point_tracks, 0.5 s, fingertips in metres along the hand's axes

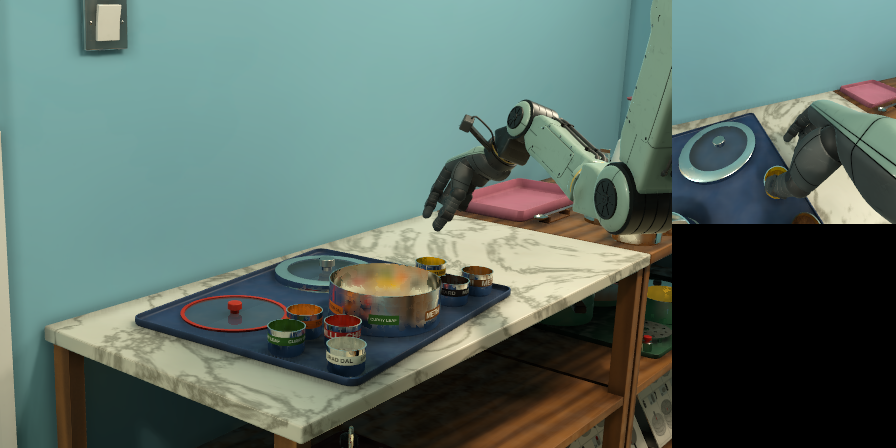R 181 -16 1864, -52 84 14, -13 -25 96, 45, tips 19 13 149, 19 100 150, 8 53 90, -13 49 80. Base. Camera 566, 3 -97 -24
0: (468.8, 159.1, 1.847)
1: (437.5, 218.8, 1.833)
2: (429.6, 210.4, 1.895)
3 thumb: (0.019, 0.013, 0.149)
4 index: (0.019, 0.100, 0.150)
5 middle: (0.008, 0.053, 0.090)
6 ring: (-0.013, 0.049, 0.080)
base: (0.000, 0.000, 0.000)

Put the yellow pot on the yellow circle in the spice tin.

0: (467.6, 181.3, 1.857)
1: (436.4, 240.8, 1.844)
2: (428.8, 231.7, 1.906)
3 thumb: (0.019, 0.012, 0.149)
